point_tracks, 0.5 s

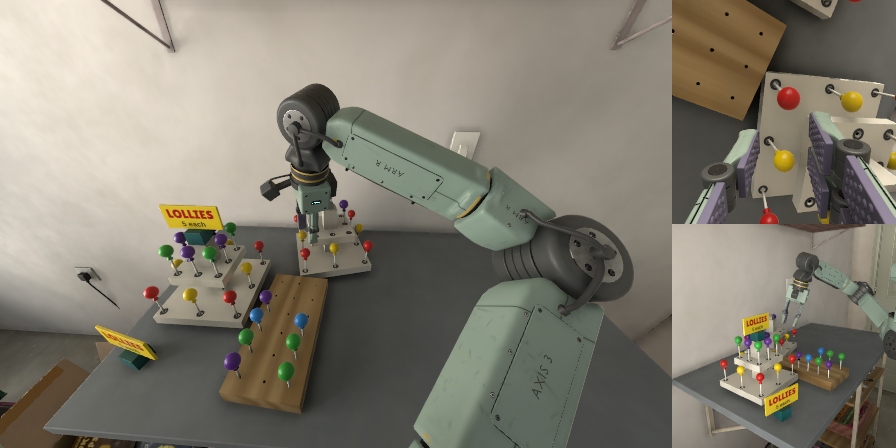R -57 11 497, -8 65 76, -32 -74 60, 34. Base. Camera 471, 0 -84 -54
0: (309.1, 185.9, 0.406)
1: (312.3, 237.3, 0.481)
2: (306.3, 218.9, 0.513)
base: (0.000, 0.000, 0.000)

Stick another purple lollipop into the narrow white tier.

0: (263.2, 236.1, 0.356)
1: (274.1, 285.1, 0.430)
2: (267.3, 262.1, 0.460)
